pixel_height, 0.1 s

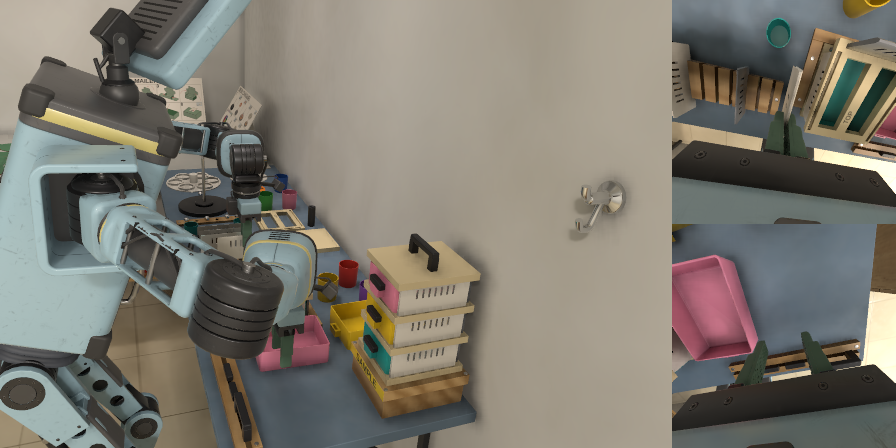R -60 645 865, -1 100 0, 35 0 -94, 48. L -181 597 1231, 0 100 0, 35 1 -94, 4. Base. Camera 738, 3 40 92, 100 -6 0

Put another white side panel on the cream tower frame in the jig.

R281350092 L252249143500500500496 B500500500
